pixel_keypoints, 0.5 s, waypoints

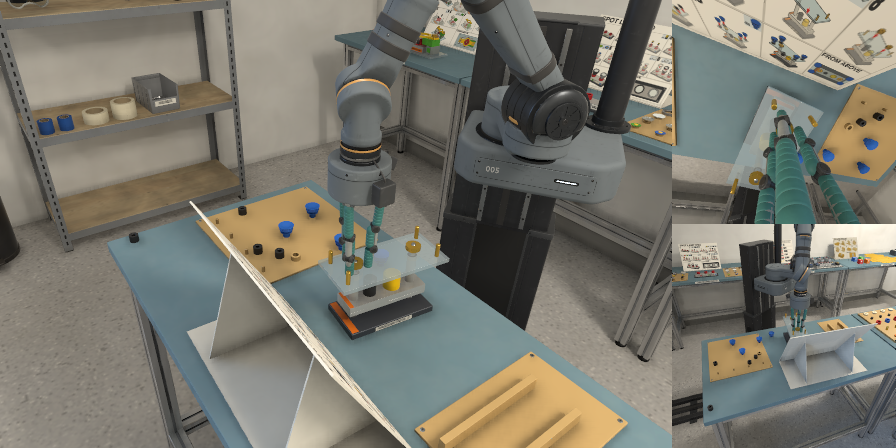R 33 64 916, -2 85 53, -99 4 -10, 32. Base. Camera 678, 2 -84 -54

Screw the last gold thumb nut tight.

R521465500528558490508550510 B500500500
